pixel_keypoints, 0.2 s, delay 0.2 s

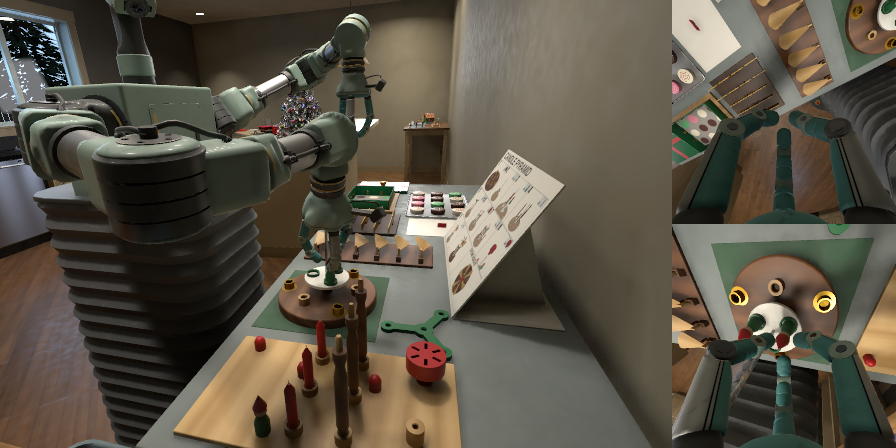R -16 66 677, -1 83 56, -69 40 -60, 25, tips 0 -21 146, 18 10 147, -18 10 147. L 51 -249 944, 4 94 33, -25 33 -91, 14, tips 0 15 147, 13 -8 147, -13 -8 147. Base. Camera 401, -4 -94 -33

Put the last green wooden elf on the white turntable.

R464481349488565349459578366t500500500i501501500m499500500 L517292500516363500519362500t500500500i500500500m500500500 B500500500
